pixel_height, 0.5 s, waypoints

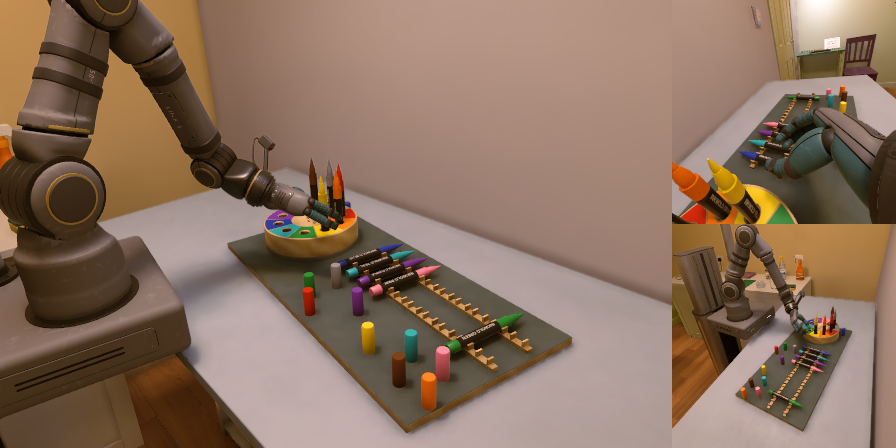R -37 359 856, 66 60 45, 54 3 -84, 26, tips 12 20 105, 18 59 105, 3 59 106. Base. Camera 474, -3 40 92, 100 7 0

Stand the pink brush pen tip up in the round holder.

R376239089471494567501t500499500i500500500m500500500 B500500500
